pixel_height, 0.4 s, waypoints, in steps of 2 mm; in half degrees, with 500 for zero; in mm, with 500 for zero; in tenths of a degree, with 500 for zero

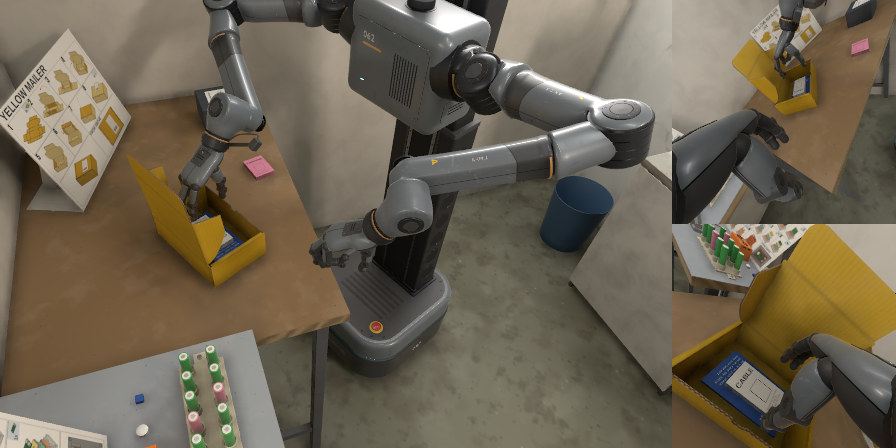R -263 829 846, -1 100 -2, -64 -2 -77, 78, tips 17 0 124, 28 94 125, 6 94 125, -13 40 66. L 52 767 631, 0 100 1, 97 0 -23, 60, tips 17 -9 123, 27 -84 124, 6 -85 124, -13 -41 67. Base. Camera 1743, 4 72 69, 100 -5 0

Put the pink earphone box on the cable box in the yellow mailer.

R207168461501448499518t500490499i500509499m500510500r500500500 L342261488500500500499t500500500i500501500m500500500r500500500 B500500500
